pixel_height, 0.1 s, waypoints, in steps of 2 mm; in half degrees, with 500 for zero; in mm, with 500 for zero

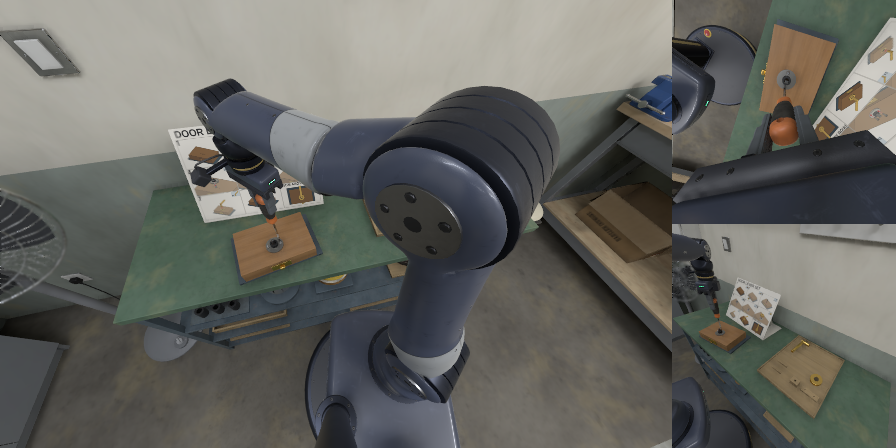R -165 404 336, 0 100 0, -82 0 57, 31. Camera 1442, 0 82 57, 100 0 0

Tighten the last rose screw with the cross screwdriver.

R264204519500468500491
